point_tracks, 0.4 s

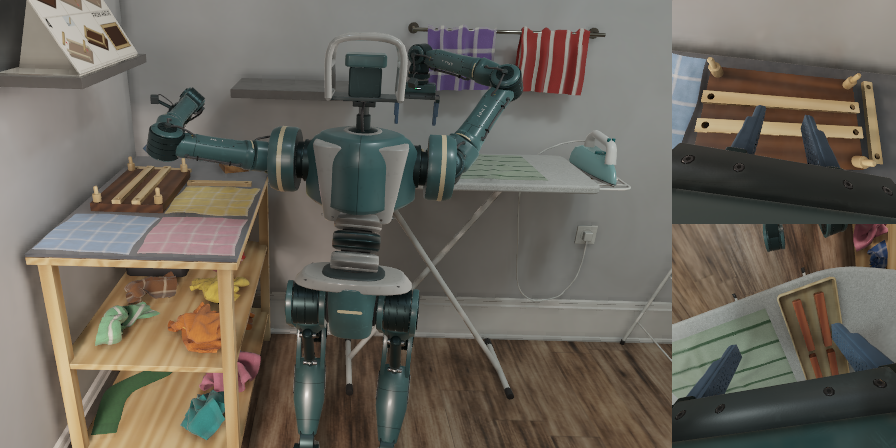R 256 -334 1875, -3 92 39, -99 -7 8, 110. L -581 -245 1823, -70 62 35, 14 -36 92, 44. Base. Camera 660, 3 -92 -39
0: (417.2, 82.1, 1.828)
1: (434.4, 120.7, 1.869)
2: (394.0, 118.7, 1.880)
10: (173.6, 119.1, 1.781)
11: (155.0, 142.7, 1.853)
12: (146.1, 147.5, 1.794)
base: (0.000, 0.000, 0.000)

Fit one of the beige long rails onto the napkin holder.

0: (417.3, 82.1, 1.828)
1: (434.4, 120.8, 1.869)
2: (394.1, 118.7, 1.880)
10: (169.3, 120.2, 1.775)
11: (156.3, 145.4, 1.857)
12: (143.8, 149.2, 1.800)
